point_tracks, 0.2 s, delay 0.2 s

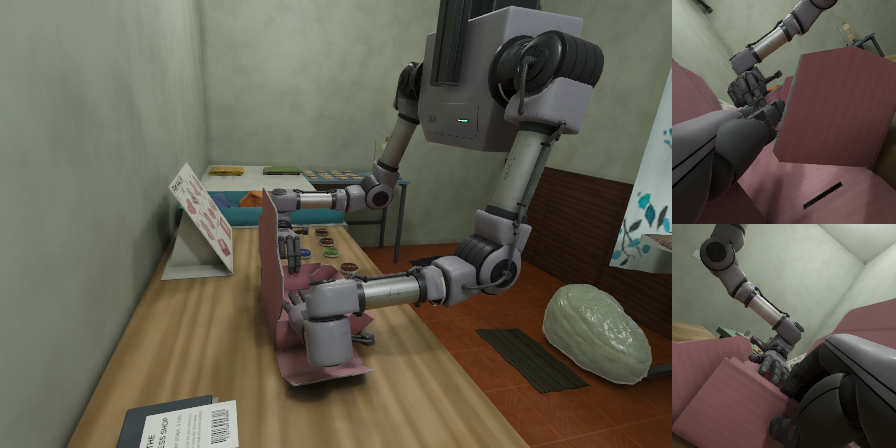R -114 123 948, 14 92 -37, 24 -39 -89, 6, tips 14 40 123, 22 62 126, 5 60 127, -12 43 56, -28 40 50. L -49 247 779, -13 70 71, 25 71 -66, 29, tips 55 -104 74, 30 -143 97, 5 -153 102, -20 -145 97, -44 -122 85. Base. Camera 1256, 6 -95 -31
0: (288.7, 227.4, 0.992)
1: (292.0, 270.0, 0.959)
2: (293.3, 267.4, 0.936)
3: (0.014, 0.040, 0.123)
4: (0.022, 0.062, 0.126)
5: (0.005, 0.060, 0.127)
6: (-0.012, 0.043, 0.056)
7: (-0.028, 0.040, 0.050)
10: (318.1, 306.4, 0.694)
11: (315.3, 345.7, 0.762)
12: (310.6, 325.0, 0.795)
13: (0.055, -0.104, 0.074)
14: (0.030, -0.143, 0.097)
15: (0.005, -0.153, 0.102)
16: (-0.020, -0.145, 0.097)
17: (-0.044, -0.122, 0.085)
base: (0.000, 0.000, 0.000)

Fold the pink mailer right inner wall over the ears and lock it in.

0: (288.5, 228.2, 1.001)
1: (292.4, 269.3, 0.957)
2: (293.3, 266.7, 0.940)
3: (0.020, 0.067, 0.111)
4: (0.020, 0.039, 0.117)
5: (0.005, 0.038, 0.113)
6: (-0.012, 0.042, 0.056)
10: (318.1, 309.1, 0.695)
11: (316.6, 347.2, 0.766)
12: (311.7, 326.5, 0.798)
14: (0.030, -0.144, 0.097)
16: (-0.020, -0.144, 0.098)
17: (-0.045, -0.122, 0.085)
